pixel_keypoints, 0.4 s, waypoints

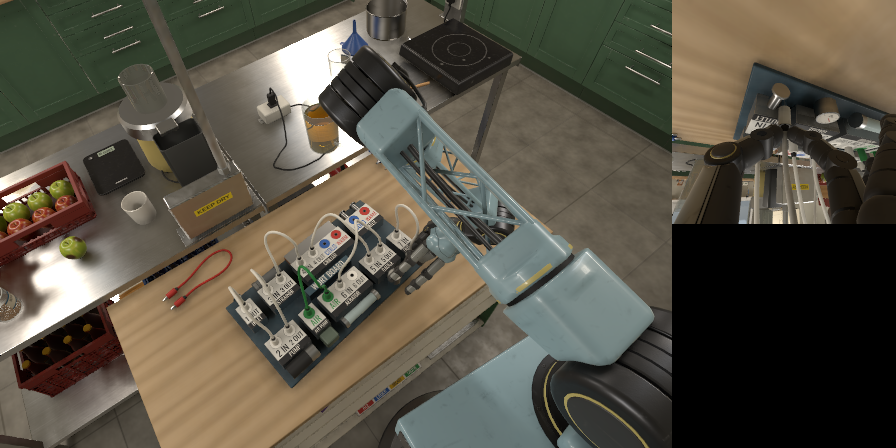R 217 69 1141, -51 27 82, -42 76 -50, 4, tips 0 -13 176, 30 120 161, 0 14 178, -30 120 161. Base. Camera 1087, -7 -55 -83

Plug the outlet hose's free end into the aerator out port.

R608514463577524465575531469t500506498i500495504m500489497r500497502 B500500500
